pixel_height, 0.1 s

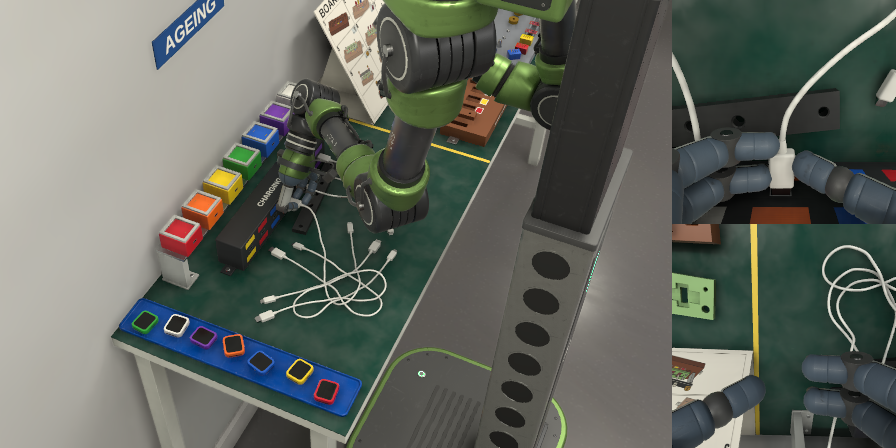R 121 1134 1492, -7 100 2, -30 0 -95, 22, tips 0 -20 130, 12 19 131, -12 19 130. L -83 1259 1262, -2 100 -1, -49 -2 -87, 10, tips 0 14 129, 12 -11 130, -12 -14 130. Base. Camera 1292, 0 72 69, 100 0 0

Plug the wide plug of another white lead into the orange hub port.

R393088158500500500499t500499499i500500501m500500500 L292203035500500500490t500494497i500504498m500506497 B500500500
